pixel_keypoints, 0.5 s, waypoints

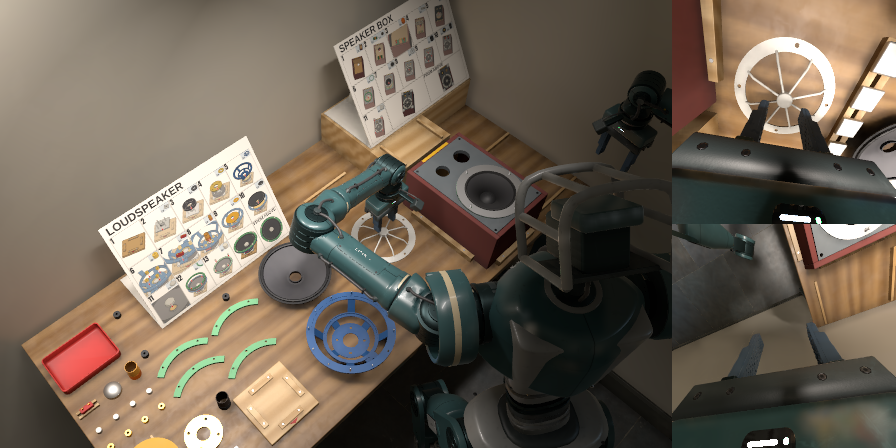R 640 -152 1489, 1 59 80, -55 -67 50, 62. L 128 -6 1689, 1 58 81, -73 56 -39, 42. Base. Camera 1430, 0 -59 -81

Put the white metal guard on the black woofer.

R792345500 L549466517538517516555497516 B500500500
